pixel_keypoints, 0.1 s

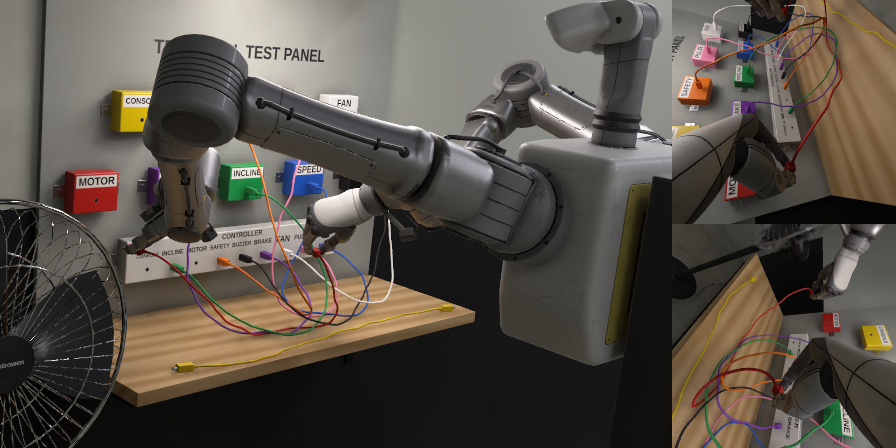R -35 46 1790, -31 54 78, -93 0 -37, 0, tips 17 41 134, 17 63 135, 7 49 67, -11 46 60. L -326 36 1589, -75 58 31, -26 18 -95, 0, tips 17 -39 134, 18 -62 135, 7 -49 67, -11 -47 60. Base. Camera 588, 10 -97 -21

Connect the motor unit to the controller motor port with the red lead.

R482485482459538479449539477t503529487i505471486m500500500r500499500 L349447492299512501306509500t503473488i504527486r500500500 B500500500
